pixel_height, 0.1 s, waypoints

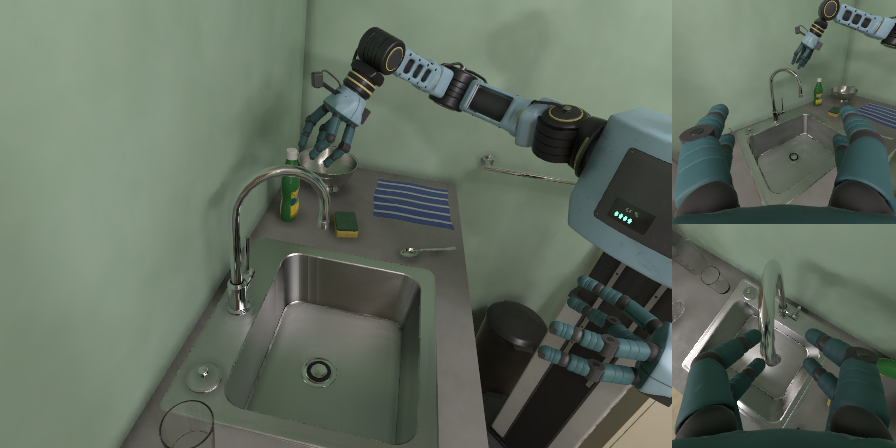R -5 348 746, -48 84 -25, -39 6 92, 44, tips 18 -30 131, 19 30 131, -19 30 131, -19 -30 131. L 328 352 347, -75 7 66, 67 9 74, 112, tips 19 66 131, 19 -66 131, -19 -66 131, -19 66 131. Camera 891, 6 57 82, 100 -10 0

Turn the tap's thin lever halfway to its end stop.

R311147537501504498502t500499500i500501500m500501500r500499500 L570315539500500500500
